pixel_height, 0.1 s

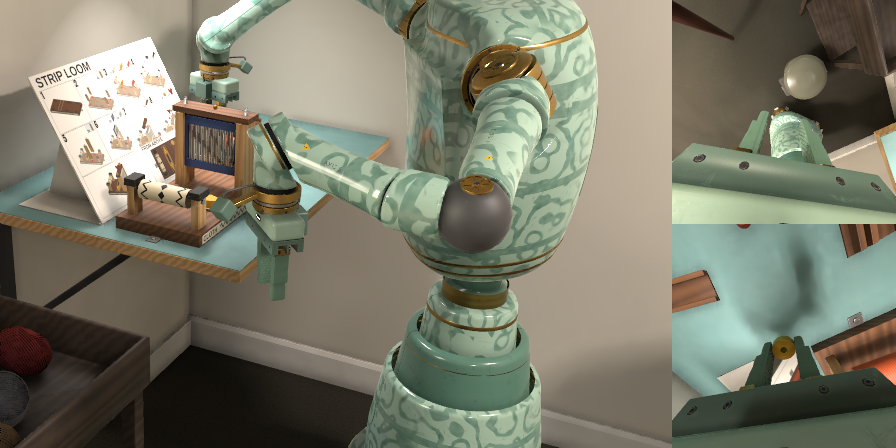R -234 669 2017, -1 100 0, 81 0 -59, 29. L -49 617 1171, 0 100 0, -40 0 91, 43. Base. Camera 741, 3 40 91, 100 -7 0

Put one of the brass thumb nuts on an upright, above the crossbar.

R208114111501495499471 L270282124 B500500500
